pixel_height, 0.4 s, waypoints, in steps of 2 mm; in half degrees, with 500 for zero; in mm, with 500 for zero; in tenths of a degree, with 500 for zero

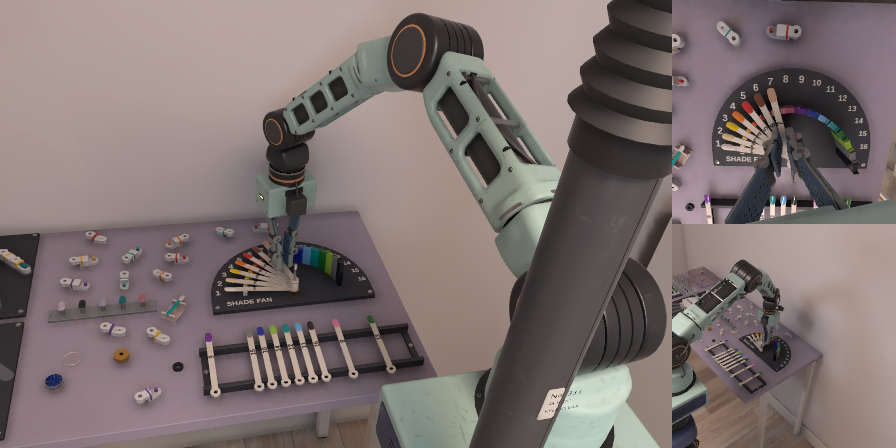R -33 789 978, 0 100 0, 86 0 51, 9. Base. Camera 1626, 5 58 81, 100 -9 0

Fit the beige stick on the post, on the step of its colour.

R282257419500500500510
